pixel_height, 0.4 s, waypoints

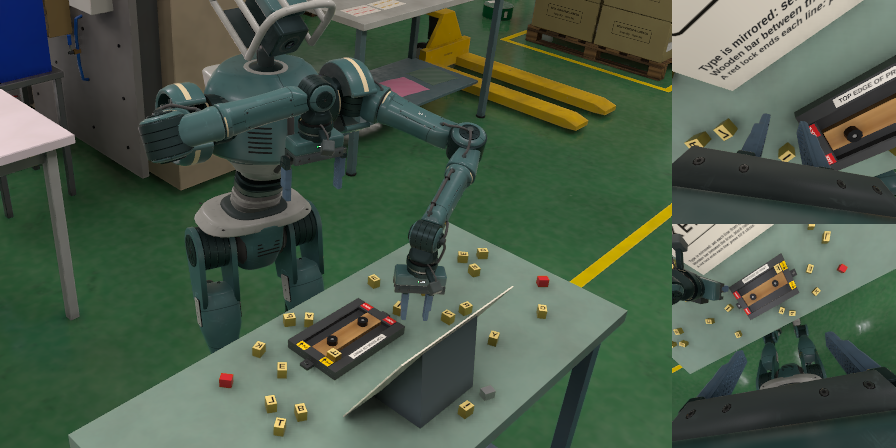R -4 794 1441, 0 100 0, -86 0 -51, 110. L 240 1105 1435, -1 100 -1, -100 -1 -2, 39. Base. Camera 1163, 3 52 85, 100 -6 0

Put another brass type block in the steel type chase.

R312187369 L453298058501451500500 B501501500
